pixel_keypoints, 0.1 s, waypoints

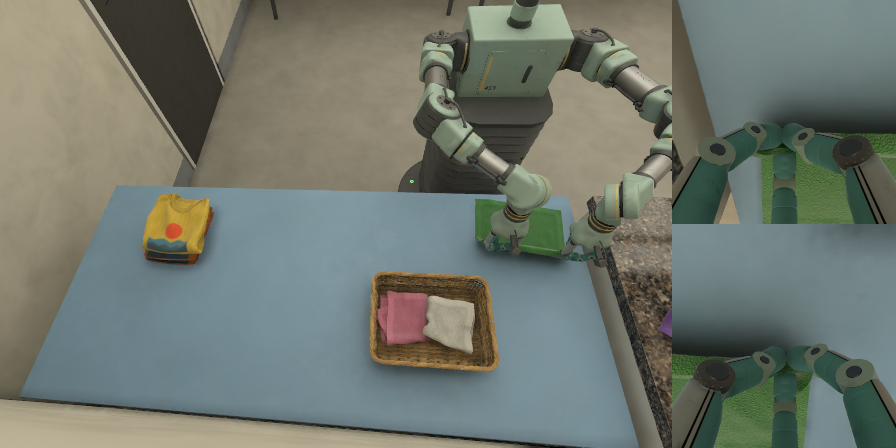R 459 61 1024, 5 58 81, -78 -49 40, 4, tips 0 -7 147, 9 6 147, -10 7 146. L 651 87 994, 5 58 81, -94 29 -15, 2, tips 0 6 147, 6 -5 147, -11 -6 145. Base. Camera 1835, -7 -49 -87

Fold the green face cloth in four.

R673468510669515501648499516t500533475i462477462m535478466 L755482510722526506741515512t500468475i464523461m535519468 B500500500
